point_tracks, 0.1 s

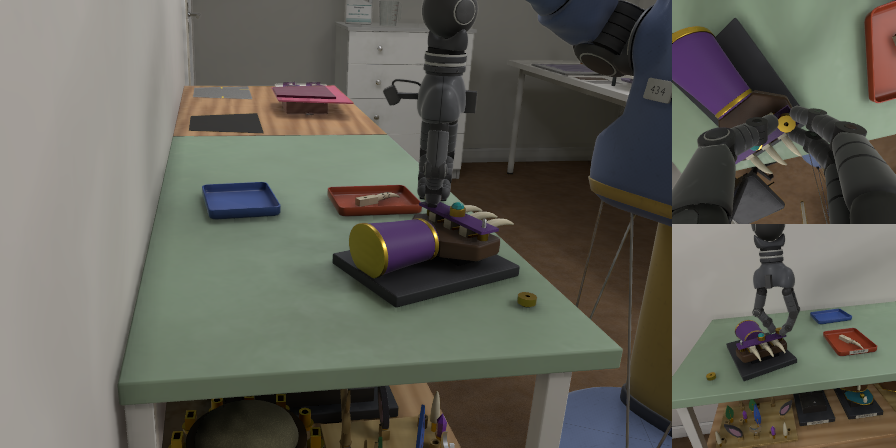R 150 -53 1038, -3 94 35, 16 -34 93, 13, tips 0 -19 176, 15 17 178, -15 17 178. Camera 1225, 3 -94 -34
0: (439.7, 110.7, 0.996)
1: (432.5, 191.6, 1.022)
2: (433.1, 185.3, 1.053)
3: (0.000, -0.019, 0.176)
4: (0.015, 0.017, 0.178)
5: (-0.015, 0.017, 0.178)

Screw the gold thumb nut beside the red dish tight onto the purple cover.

0: (439.0, 110.7, 0.997)
1: (429.6, 189.9, 1.031)
2: (435.4, 186.9, 1.046)
3: (0.000, -0.010, 0.173)
4: (0.015, 0.010, 0.175)
5: (-0.015, 0.011, 0.176)
